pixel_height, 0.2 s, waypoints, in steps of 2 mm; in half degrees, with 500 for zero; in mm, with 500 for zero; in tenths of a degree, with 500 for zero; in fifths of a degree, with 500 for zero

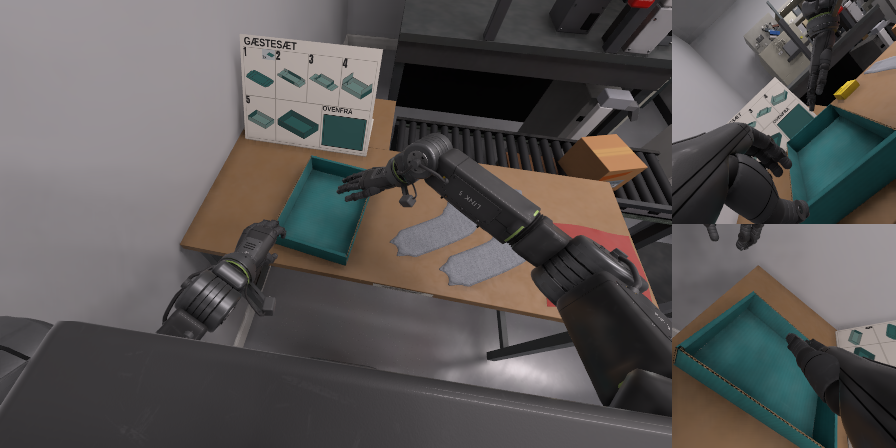R 88 551 391, 8 100 -3, -91 8 42, 23, tips 46 87 62, 22 120 81, 4 126 90, -15 122 81, -33 101 75. L -124 530 266, 13 90 41, -28 43 -86, 34, tips 13 -16 105, 18 -62 105, 3 -63 106, -11 -63 102, -23 -64 92. Base. Head 8 59. Camera 1473, 0 86 52, 100 0 0

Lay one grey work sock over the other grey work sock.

R370202461500500500501t501500500m500503495r500500500l500500500 L276245472500500500499t500500500i500500500r500500500l500500500 B512478500
